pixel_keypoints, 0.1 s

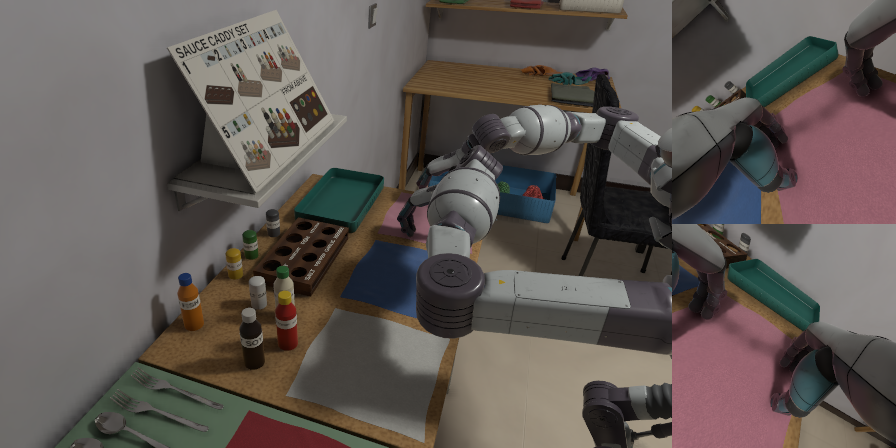R 316 -77 1520, 0 84 54, -93 -19 30, 52, tips 22 22 153, 30 94 154, 6 94 154. L 246 18 1371, 0 84 54, 94 19 -30, 51, tips 22 -22 153, 30 -94 155, 6 -94 154. Base. Camera 768, 0 -85 -53

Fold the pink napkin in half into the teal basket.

R606410502611465503591460501t500500500i500499500m500500500 L592452501601514500573505502t500500500i500500500m500500500 B500500500
